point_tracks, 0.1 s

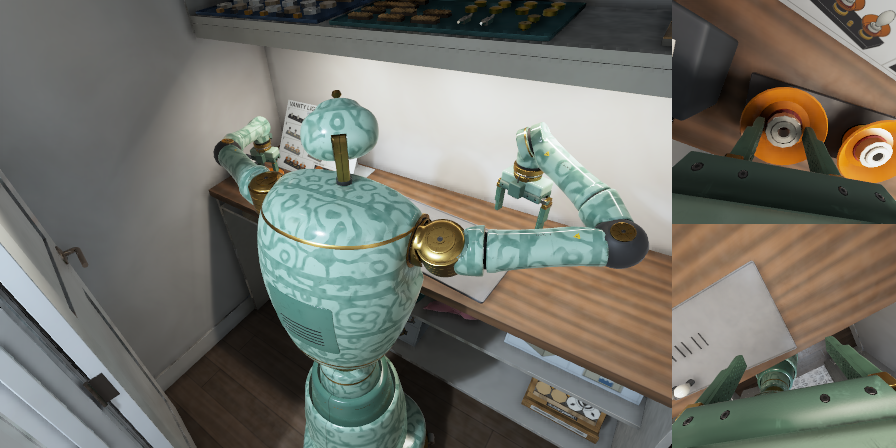R 474 -23 1042, 10 78 61, 56 47 -69, 110. L -275 -208 1675, 12 77 62, 91 16 -37, 54. Base. Camera 1772, -10 -77 -63
0: (526.4, 174.5, 0.968)
1: (496.5, 203.2, 1.087)
2: (540.0, 225.9, 0.998)
10: (262.7, 147.6, 1.600)
11: (276.8, 174.2, 1.661)
12: (261.9, 172.2, 1.689)
base: (0.000, 0.000, 0.000)

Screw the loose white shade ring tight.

0: (526.4, 174.5, 0.968)
1: (496.5, 203.2, 1.087)
2: (540.0, 225.9, 0.997)
10: (262.3, 147.6, 1.600)
11: (277.7, 172.0, 1.673)
12: (260.4, 174.4, 1.675)
